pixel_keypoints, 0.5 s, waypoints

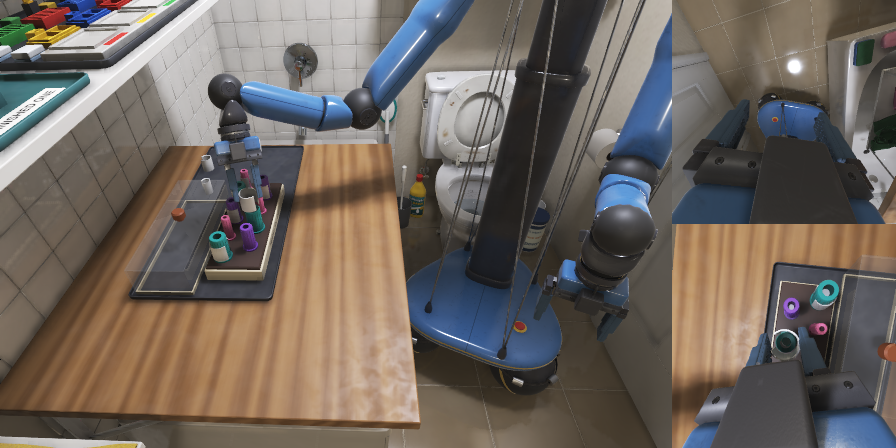R -199 -67 901, 16 97 20, -97 20 -17, 41. L 426 177 728, 4 75 66, -89 -27 37, 94. Camera 683, -4 -75 -66

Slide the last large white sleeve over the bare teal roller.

R402397528426470530403478528 L756578500698626500766660500
